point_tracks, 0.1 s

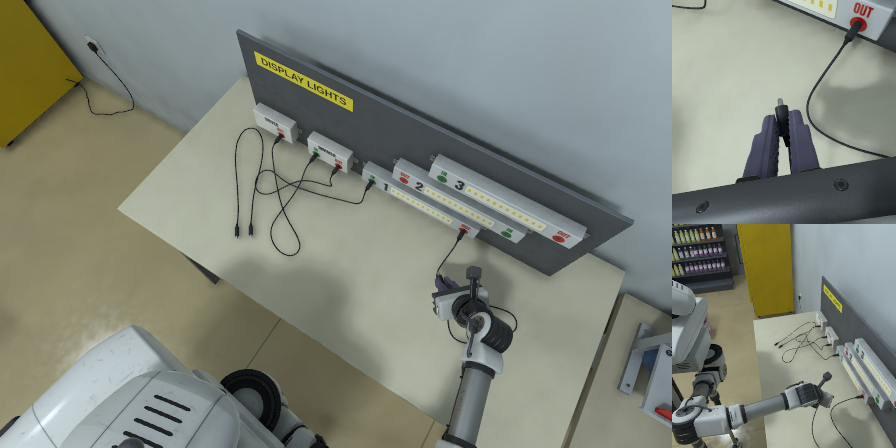R 258 142 996, -15 -29 95, 98 -20 9, 12. Base. Camera 1116, -1 -41 -91
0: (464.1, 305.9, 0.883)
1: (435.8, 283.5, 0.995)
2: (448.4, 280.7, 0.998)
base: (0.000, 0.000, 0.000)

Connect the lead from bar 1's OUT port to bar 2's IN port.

0: (473.2, 296.6, 0.879)
1: (456.1, 272.8, 0.994)
2: (464.5, 273.4, 0.993)
